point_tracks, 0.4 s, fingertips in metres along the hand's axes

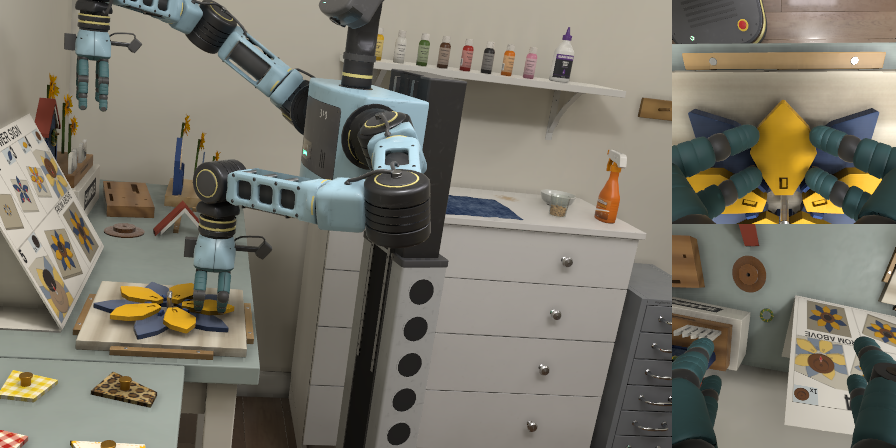R -485 -247 1476, -12 96 26, 35 29 -89, 112, tips 19 -66 131, 19 66 131, -19 66 131, -19 -66 131. L -210 143 1237, -13 96 26, 13 28 -95, 33, tips 18 25 109, 19 -25 110, -19 -25 110, -19 24 109. Base. Camera 1355, 12 -96 -26
0: (92.5, 36.2, 1.445)
1: (88.7, 93.8, 1.535)
2: (92.2, 102.8, 1.418)
3 thumb: (0.019, -0.066, 0.131)
4 index: (0.019, 0.066, 0.131)
5 middle: (-0.019, 0.066, 0.131)
6 ring: (-0.019, -0.066, 0.131)
10: (214.9, 240.6, 1.206)
11: (208.2, 315.7, 1.212)
12: (209.3, 303.2, 1.262)
13 thumb: (0.018, 0.025, 0.109)
14 index: (0.019, -0.025, 0.110)
15 middle: (-0.019, -0.025, 0.110)
16 ring: (-0.019, 0.024, 0.109)
base: (0.000, 0.000, 0.000)

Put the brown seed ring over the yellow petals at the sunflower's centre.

0: (92.5, 36.1, 1.445)
1: (88.6, 93.8, 1.535)
2: (92.2, 102.8, 1.418)
10: (217.1, 223.1, 1.196)
11: (210.6, 298.9, 1.202)
12: (211.2, 286.9, 1.253)
16 ring: (-0.019, 0.025, 0.109)
